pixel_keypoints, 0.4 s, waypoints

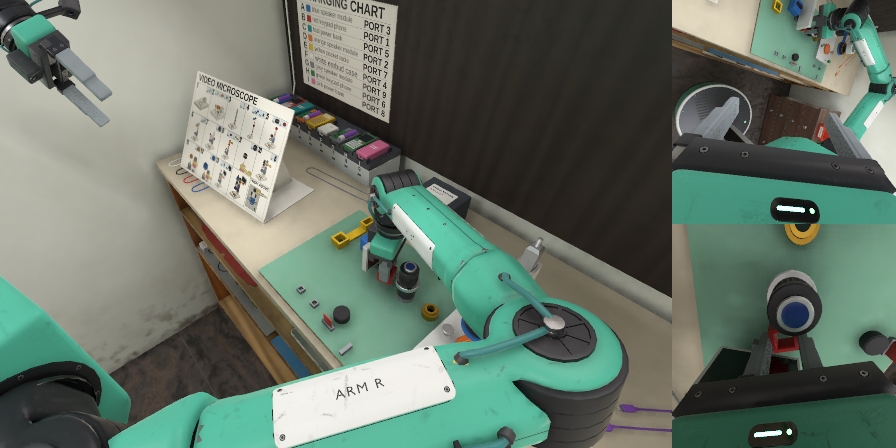R 111 96 769, 3 73 68, -47 61 -64, 32. L -378 -190 578, 64 69 34, 55 -9 -83, 110. Camera 651, -3 -73 -68

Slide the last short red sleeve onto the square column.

R573442364569513367564523392 L196226500
